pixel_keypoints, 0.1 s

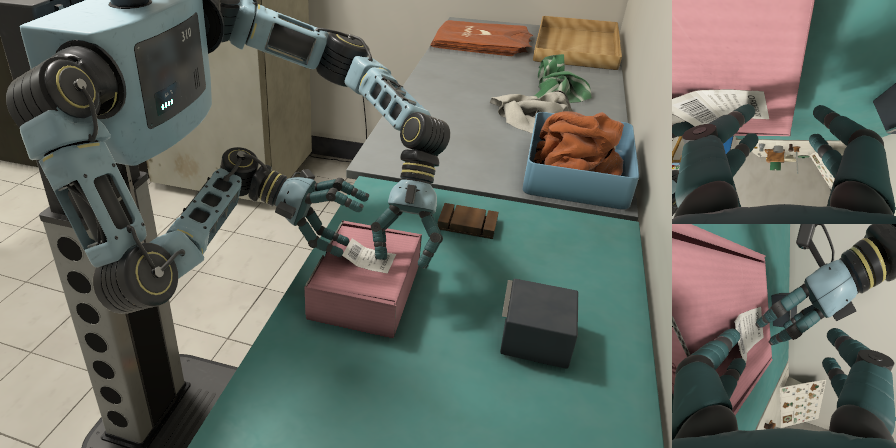R 23 0 1127, 90 42 -7, 30 -74 -61, 90, tips 19 -54 131, 19 53 131, -19 53 131, -19 -54 131. L 118 57 1124, -18 98 -2, 95 17 -25, 60, tips 18 38 131, 19 -38 131, -19 -38 131, -19 38 131. Base. Camera 767, 0 -83 -55

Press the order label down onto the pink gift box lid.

R444453503494527501512462504t500500500i500500500m500499500r500499500 L576449502588554501543542502i500498501m500500500r500500500 B500500500
